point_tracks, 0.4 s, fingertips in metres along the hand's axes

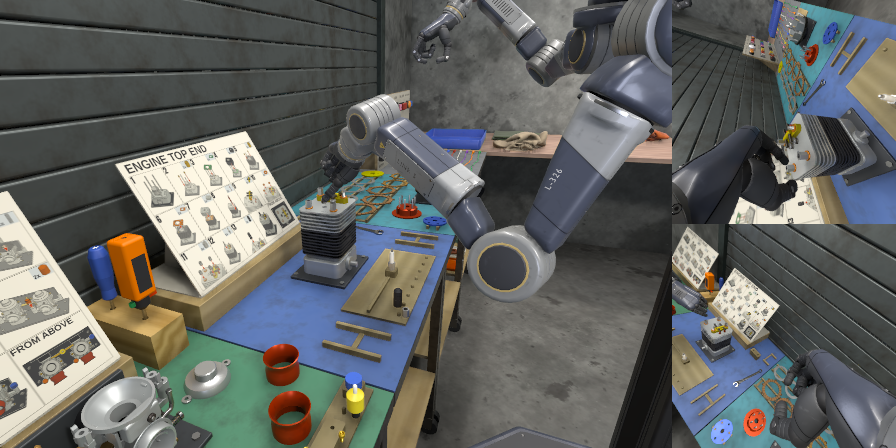R 272 -452 1077, 2 98 20, -100 1 8, 12, tips 17 28 106, 18 66 108, 7 44 74, -10 41 66, -21 39 59. L -14 -67 814, -54 69 48, -21 44 -87, 13, tips 15 -27 124, 15 -67 127, 6 -44 74, -10 -40 66, -21 -39 60. Base. Camera 457, -4 -93 -37
0: (431.5, 18.4, 1.053)
1: (436.2, 64.0, 1.076)
2: (424.6, 64.5, 1.078)
3 thumb: (0.017, 0.028, 0.106)
4 index: (0.018, 0.066, 0.108)
5 middle: (0.007, 0.044, 0.074)
6 ring: (-0.010, 0.041, 0.066)
7 little: (-0.021, 0.039, 0.059)
10: (360.3, 147.9, 0.756)
11: (326.8, 194.8, 0.799)
12: (330.2, 189.1, 0.828)
13 thumb: (0.015, -0.027, 0.124)
14 index: (0.015, -0.067, 0.127)
15 middle: (0.006, -0.044, 0.074)
16 ring: (-0.010, -0.040, 0.066)
17 little: (-0.021, -0.039, 0.060)
base: (0.000, 0.000, 0.000)

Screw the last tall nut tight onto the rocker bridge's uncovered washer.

0: (431.6, 18.3, 1.052)
1: (436.2, 64.0, 1.075)
2: (424.6, 64.5, 1.078)
3 thumb: (0.018, 0.027, 0.107)
4 index: (0.017, 0.067, 0.108)
10: (370.7, 154.4, 0.756)
11: (342.2, 207.0, 0.781)
12: (340.9, 201.3, 0.811)
